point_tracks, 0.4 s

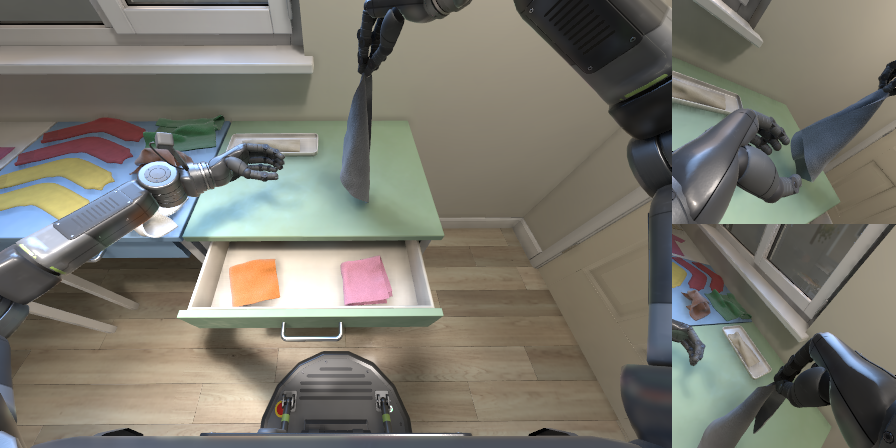R 55 -281 424, -26 45 85, -56 -79 25, 0, tips 13 44 124, 19 53 126, 4 61 123, -13 52 122, -28 54 109. L -138 -131 541, 97 20 11, -10 81 -57, 43, tips 15 -18 124, 21 -76 125, 4 -76 125, -13 -76 122, -28 -78 110. Base. Head 0 48. Camera 1291, 0 -58 -82
0: (398.6, -23.0, 0.322)
1: (369.2, 70.1, 0.422)
2: (362.6, 63.2, 0.427)
3: (0.013, 0.044, 0.124)
4: (0.019, 0.053, 0.126)
5: (0.004, 0.061, 0.123)
6: (-0.013, 0.052, 0.122)
7: (-0.028, 0.054, 0.109)
10: (220.6, 153.3, 0.527)
11: (271.1, 175.2, 0.523)
12: (277.8, 156.6, 0.558)
13: (0.015, -0.018, 0.124)
14: (0.021, -0.076, 0.125)
15: (0.004, -0.076, 0.125)
16: (-0.013, -0.076, 0.122)
17: (-0.028, -0.078, 0.110)
base: (0.000, 0.000, 0.000)
head: (0.000, 0.837)

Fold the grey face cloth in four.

0: (398.7, -23.1, 0.322)
1: (369.2, 70.1, 0.422)
2: (362.6, 63.1, 0.427)
3: (0.017, 0.063, 0.116)
4: (0.019, 0.037, 0.120)
10: (220.6, 153.3, 0.527)
11: (271.1, 175.1, 0.523)
12: (277.8, 156.7, 0.558)
14: (0.021, -0.075, 0.125)
15: (0.004, -0.075, 0.125)
17: (-0.028, -0.079, 0.110)
head: (-0.002, 0.837)
